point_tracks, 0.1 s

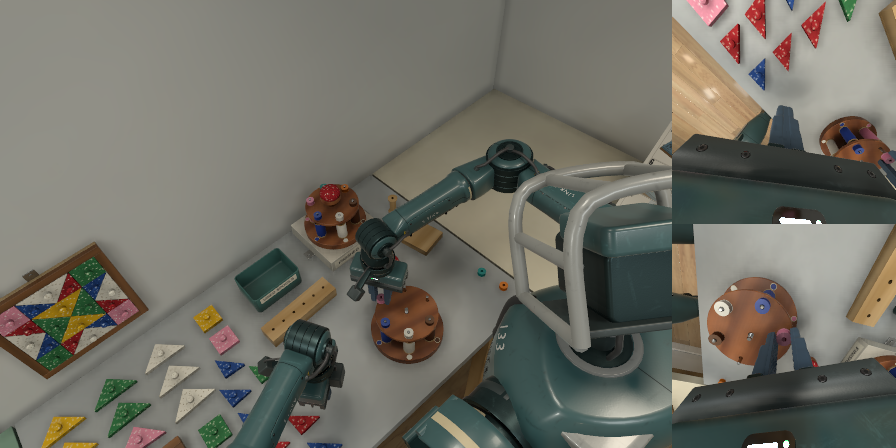R 99 159 1105, 12 63 77, -93 -20 31, 19. L -21 320 952, 11 64 76, 20 -77 61, 0. Base. Camera 1089, -12 -63 -77
0: (377.3, 264.4, 1.013)
1: (388.7, 297.6, 1.099)
2: (371.7, 293.3, 1.111)
10: (314.9, 365.0, 0.861)
11: (325.0, 386.7, 0.958)
12: (322.8, 396.9, 0.946)
base: (0.000, 0.000, 0.000)

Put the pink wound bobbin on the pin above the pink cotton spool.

0: (379.3, 261.9, 1.022)
1: (389.3, 294.7, 1.109)
2: (374.8, 291.1, 1.119)
10: (314.9, 365.0, 0.861)
11: (325.0, 386.6, 0.958)
12: (322.7, 397.1, 0.946)
